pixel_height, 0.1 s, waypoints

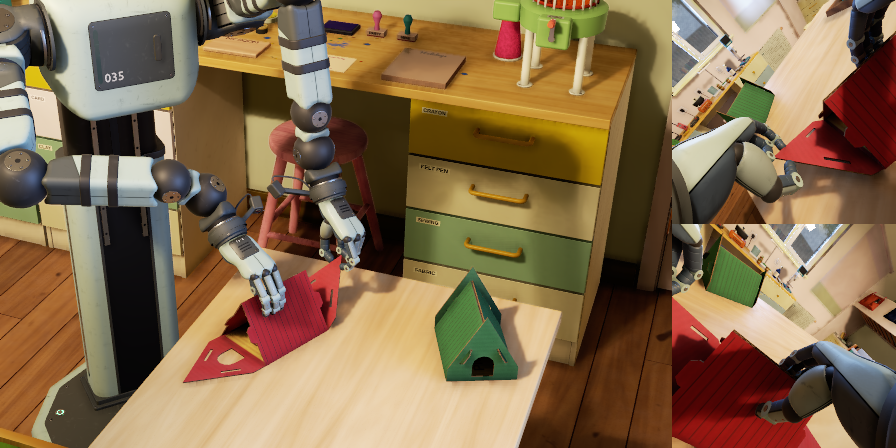R -99 975 1401, 23 97 -11, 57 -22 -79, 39, tips 12 6 105, 19 56 106, 3 58 105, -11 60 102. L 8 982 1515, -11 99 -12, -70 1 72, 8, tips 14 -25 90, 15 -55 91, 6 -36 55, -8 -34 49. Base. Camera 1046, 0 51 86, 100 -1 0

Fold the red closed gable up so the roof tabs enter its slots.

R270302070500500500486t501503500i500498500m500498499r500499500 L328264076484500517492t502495498i501505498m500500499r500499498 B500500500
